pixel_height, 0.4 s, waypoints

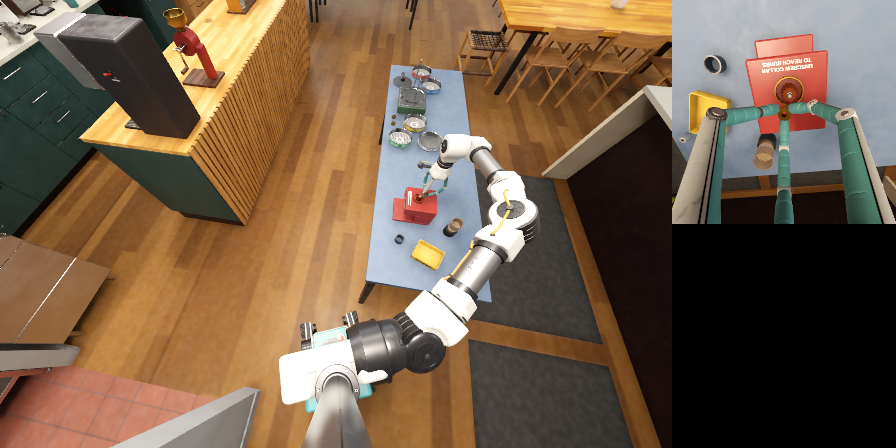R 418 891 625, 1 100 0, 72 0 69, 14, tips 0 -14 199, 12 6 199, -11 7 199. Base. Camera 1086, 0 89 46, 100 0 0

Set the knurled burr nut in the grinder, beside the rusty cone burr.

R431203153500500500486t500503499i492497497m507497498 B500500500
